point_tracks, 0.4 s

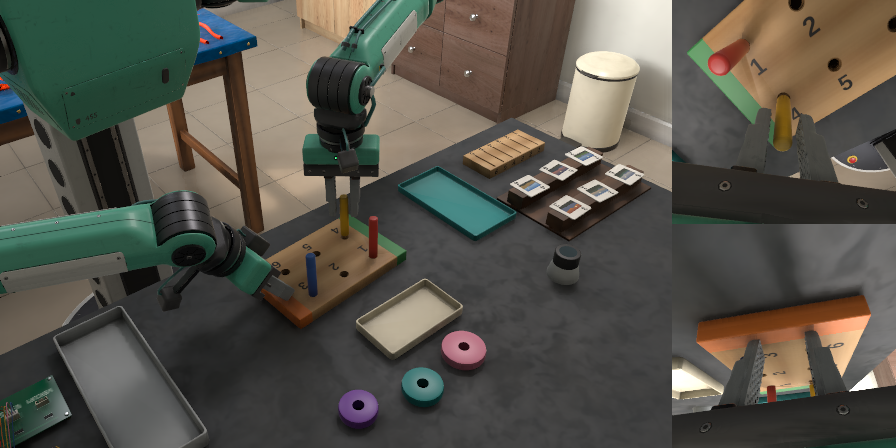R -89 88 918, 46 39 80, -67 -43 60, 36. L 12 -27 987, 4 79 62, -100 -2 8, 23. Camera 1464, -3 -79 -61
0: (225.8, 254.0, 0.822)
1: (286.2, 292.5, 0.901)
2: (262.9, 273.8, 0.934)
10: (340.3, 140.3, 0.913)
11: (329.1, 205.9, 0.989)
12: (356.1, 206.4, 0.985)

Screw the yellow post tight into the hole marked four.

0: (226.5, 256.7, 0.826)
1: (286.3, 295.3, 0.904)
2: (263.2, 276.6, 0.938)
10: (340.3, 140.7, 0.913)
11: (332.7, 212.3, 0.976)
12: (352.4, 200.9, 0.998)
